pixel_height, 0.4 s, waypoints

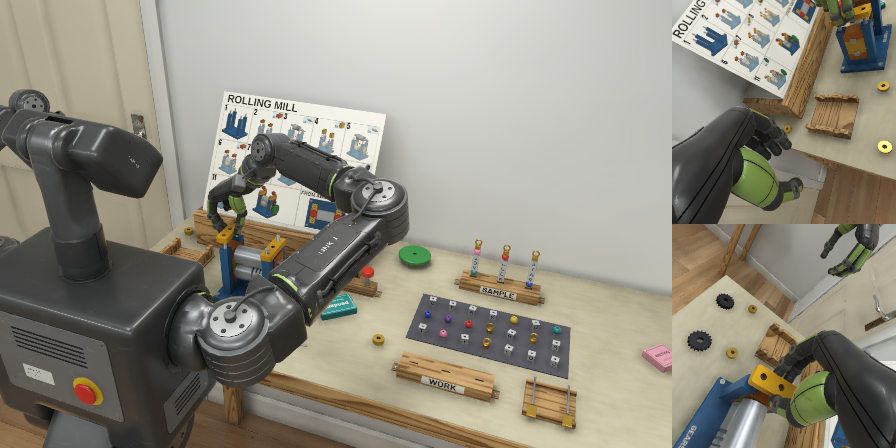R -218 654 1086, 1 100 3, -93 0 36, 18, tips 14 30 124, 23 64 125, 6 64 125, -10 43 56, -22 42 51. L -523 611 1197, 0 100 0, -91 0 -42, 36, tips 15 -21 124, 21 -72 125, 4 -73 125, -12 -73 122, -27 -75 109. Base. Camera 821, 1 51 86, 100 -2 0

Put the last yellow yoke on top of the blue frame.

R229231157500500500485t503526491i499487496m499487495r500500500l500500500 L100184210500500500501t500501500i500500500m500500500l500500500 B500500500
